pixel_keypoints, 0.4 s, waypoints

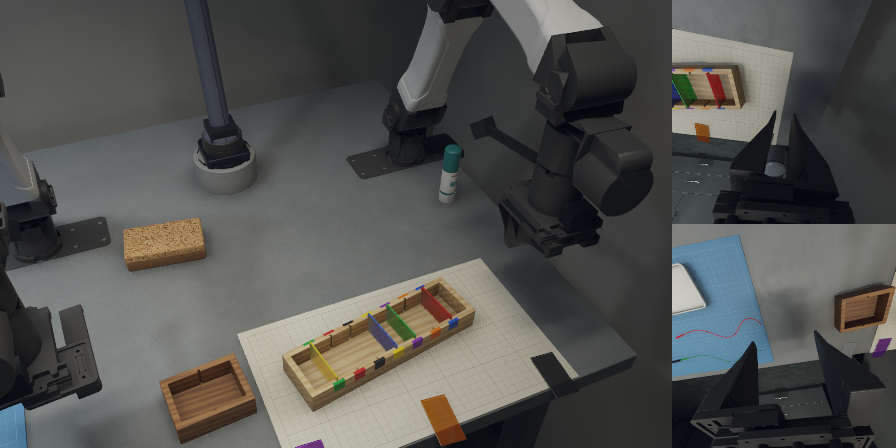R -295 149 650, 4 74 68, 90 -32 30, 75. L 228 16 831, -1 76 65, 93 -23 28, 20. Camera 656, 0 -75 -66

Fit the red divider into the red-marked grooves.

L598468506613586483588605476
